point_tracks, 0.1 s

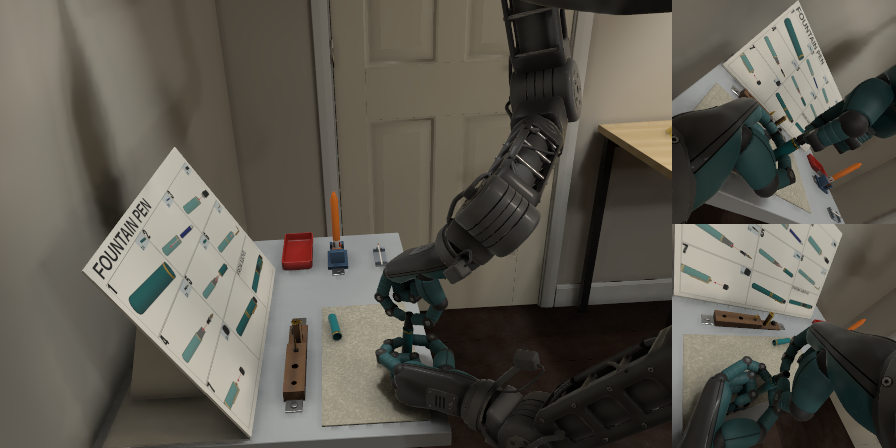R 104 138 790, 3 88 48, -76 -29 59, 1, tips 18 34 107, 22 56 108, 7 45 63, -10 43 55. L 99 166 813, -19 -43 88, 98 -14 14, 3, tips 17 -33 107, 19 -58 107, 6 -45 63, -10 -43 56. Base. Camera 559, -6 -90 -44
0: (411.1, 247.5, 0.733)
1: (414.6, 323.2, 0.784)
2: (402.2, 317.4, 0.797)
3: (0.018, 0.034, 0.107)
4: (0.022, 0.056, 0.108)
5: (0.007, 0.045, 0.063)
6: (-0.010, 0.043, 0.055)
10: (431.3, 394.5, 0.707)
11: (410.4, 335.6, 0.815)
12: (395.2, 338.3, 0.811)
13: (0.017, -0.033, 0.107)
14: (0.019, -0.058, 0.107)
15: (0.006, -0.045, 0.063)
16: (-0.010, -0.043, 0.056)
base: (0.000, 0.000, 0.000)

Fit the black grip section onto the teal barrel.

0: (411.5, 248.2, 0.734)
1: (415.5, 323.8, 0.785)
2: (402.5, 317.0, 0.799)
3: (0.017, 0.032, 0.107)
4: (0.020, 0.058, 0.108)
10: (430.2, 394.2, 0.708)
11: (408.6, 335.5, 0.816)
12: (395.4, 337.8, 0.813)
13: (0.017, -0.039, 0.104)
14: (0.019, -0.053, 0.106)
